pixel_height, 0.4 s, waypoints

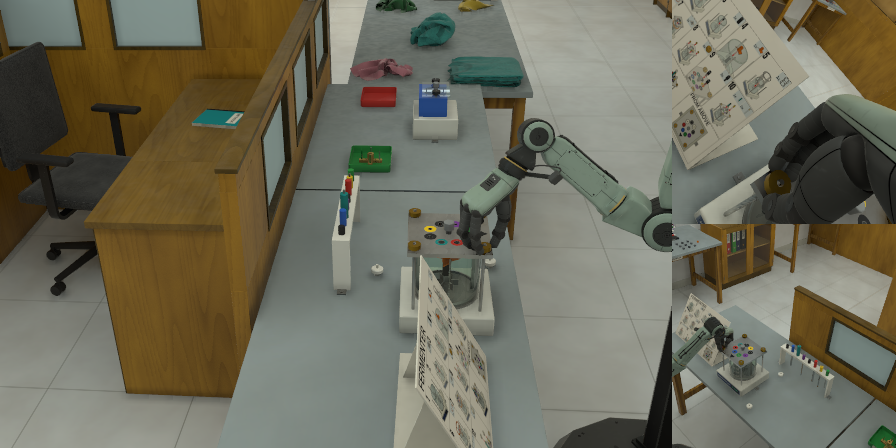R 305 916 1534, 0 100 0, -92 0 -39, 24, tips 20 32 149, 31 75 151, 8 75 150, -13 48 79. Base. Camera 1151, -1 49 87, 100 3 0

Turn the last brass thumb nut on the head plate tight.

R484242234500500500481t504537486i496482492m499485492r500500495 B500500500
